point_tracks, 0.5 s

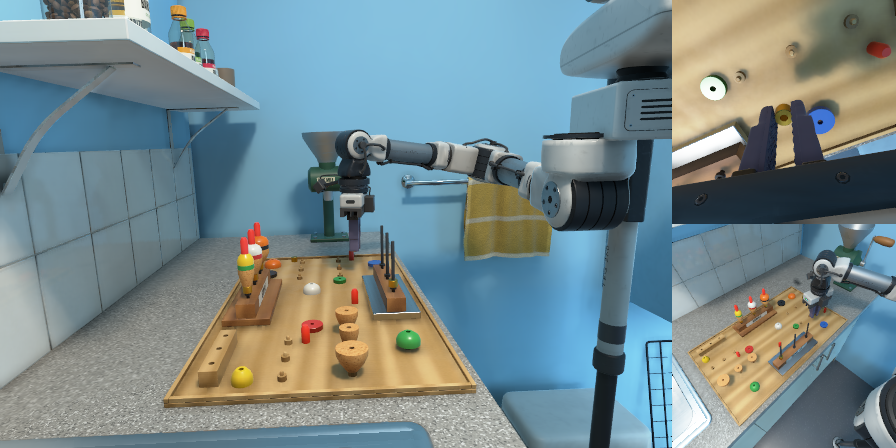R 43 47 969, 2 98 19, 19 -19 96, 15. Base. Camera 299, -3 -98 -19
0: (353.2, 191.4, 0.946)
1: (352.9, 245.6, 0.952)
2: (355.1, 242.0, 0.986)
base: (0.000, 0.000, 0.000)

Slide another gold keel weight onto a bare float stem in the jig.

0: (362.3, 163.7, 0.824)
1: (363.2, 225.4, 0.837)
2: (363.1, 223.5, 0.857)
